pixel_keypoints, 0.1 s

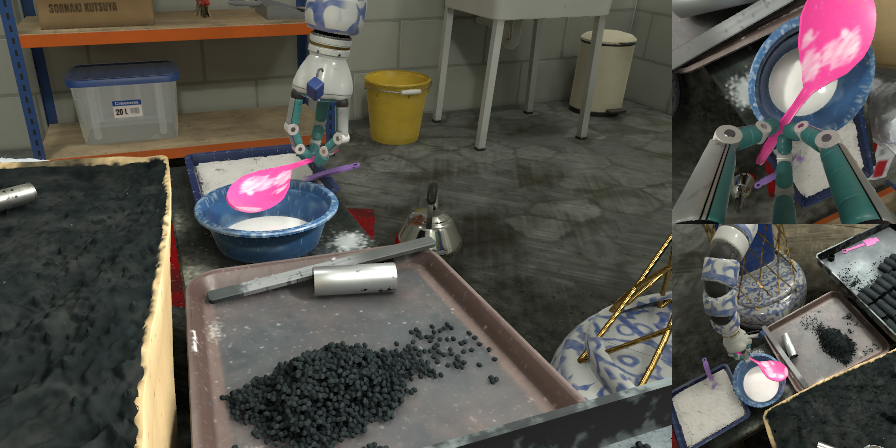R -37 -107 923, -17 91 38, -79 -36 50, 3, tips 0 -15 146, 5 4 146, -6 4 144. Camera 454, 0 -89 -45

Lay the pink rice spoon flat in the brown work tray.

R508298442496423444487416446t500515492i484489487m516490488
